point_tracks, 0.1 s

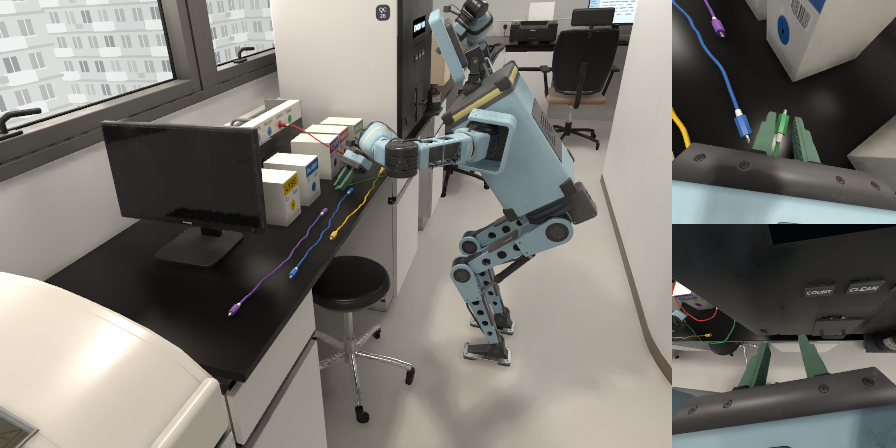R 427 -715 1978, -60 67 44, 15 -44 88, 40. L 15 -135 1670, -56 83 1, -52 -36 78, 23. Base. Camera 1504, -6 -89 -45
0: (459.4, 24.4, 1.926)
1: (439.0, 50.2, 1.952)
2: (438.4, 48.4, 2.005)
10: (358.8, 155.5, 1.669)
11: (336.2, 182.3, 1.687)
12: (342.7, 186.1, 1.653)
base: (0.000, 0.000, 0.000)

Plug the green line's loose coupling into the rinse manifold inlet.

0: (459.5, 24.4, 1.926)
1: (439.0, 50.2, 1.952)
2: (438.4, 48.4, 2.005)
10: (360.7, 155.5, 1.668)
11: (339.2, 182.9, 1.681)
12: (342.1, 184.7, 1.665)
